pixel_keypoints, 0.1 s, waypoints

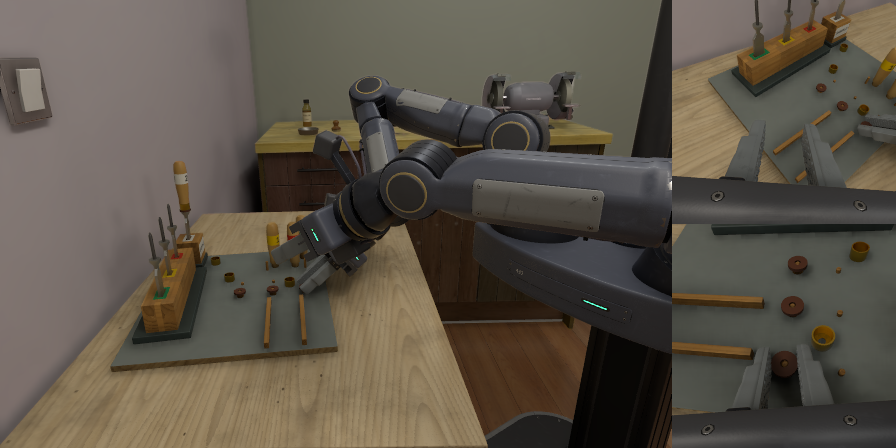R -58 113 868, -74 68 2, -28 -33 90, 22. L -61 34 616, -66 36 66, 59 -30 75, 31. Base. Camera 436, -3 -94 -35

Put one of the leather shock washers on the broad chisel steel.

R511509488466579491463568485 L516488500467526500442546500 B500500500
